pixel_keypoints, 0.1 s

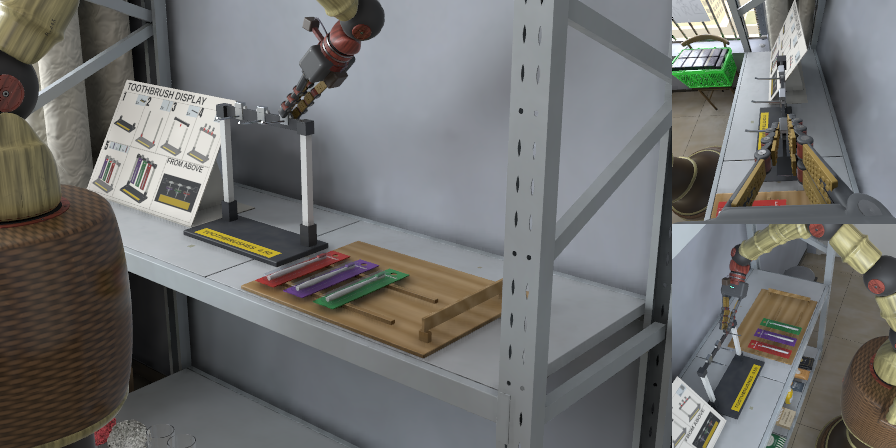R -92 -234 1971, -51 51 69, 69 -24 68, 12. Base. Camera 707, -2 -95 -32

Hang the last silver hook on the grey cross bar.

R484276502451332504458329500 B500500500
